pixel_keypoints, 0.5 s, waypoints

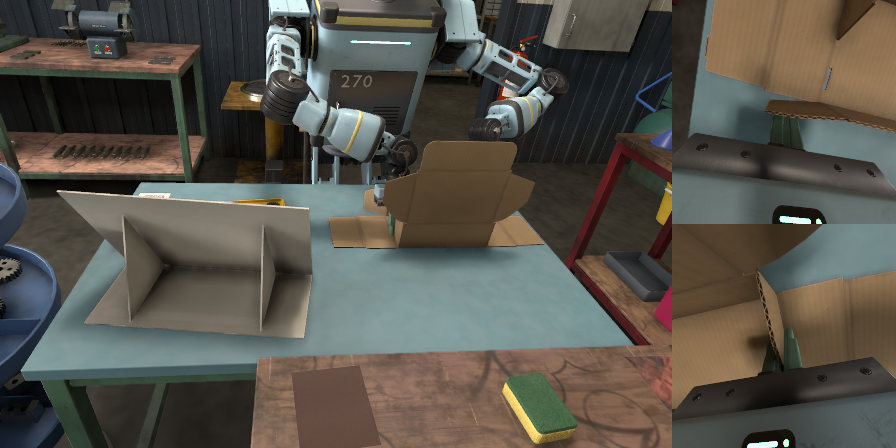R 154 17 1131, -3 95 33, -99 1 -13, 3. L 423 -61 1263, 0 98 21, -99 3 -13, 0. Base. Camera 627, 6 -84 -53

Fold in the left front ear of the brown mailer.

R561449504559514505554514506 L654420423635480442641481443 B500500500
